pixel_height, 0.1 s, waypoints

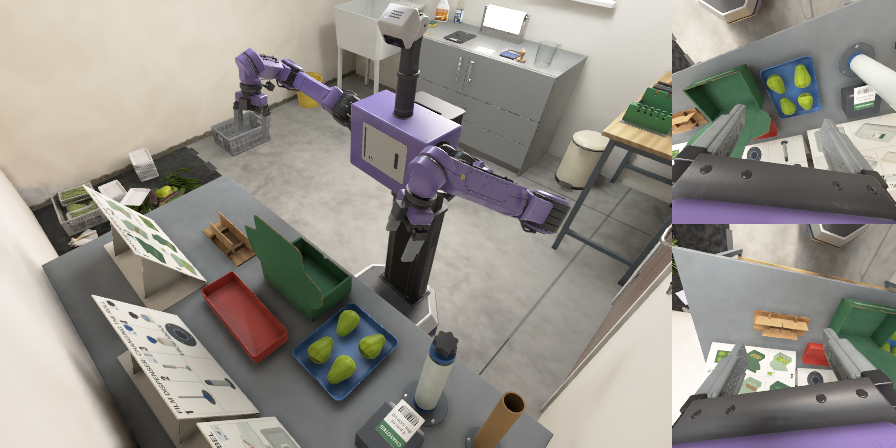R -289 695 1173, -9 98 -20, 91 0 -42, 94. L 146 693 656, -22 97 -6, 26 0 -97, 94. Base. Camera 1066, -1 70 72, 100 1 0

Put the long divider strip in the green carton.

R252129371500500500500 L398239374500500500500 B499500534
